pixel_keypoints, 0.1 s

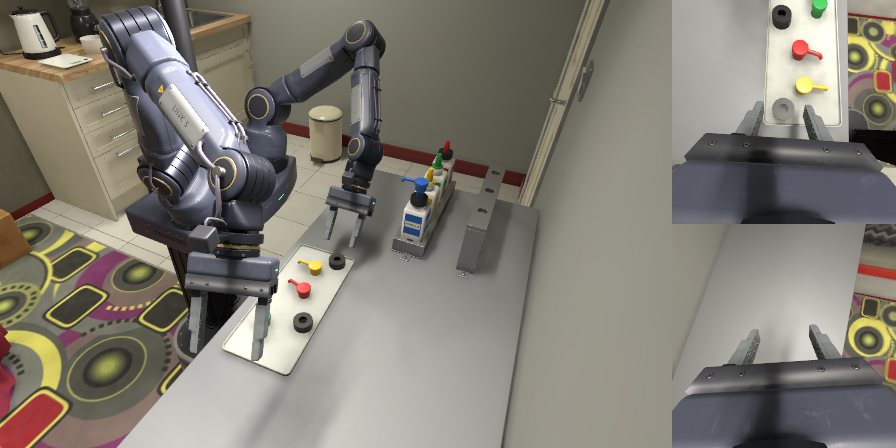R -144 161 534, -9 100 0, -99 -9 10, 72. L 11 37 998, -27 96 5, -90 -27 34, 57. Base. Camera 722, 0 -79 -62

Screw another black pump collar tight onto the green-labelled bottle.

R399545500 L517457507489520507517533507 B500500500
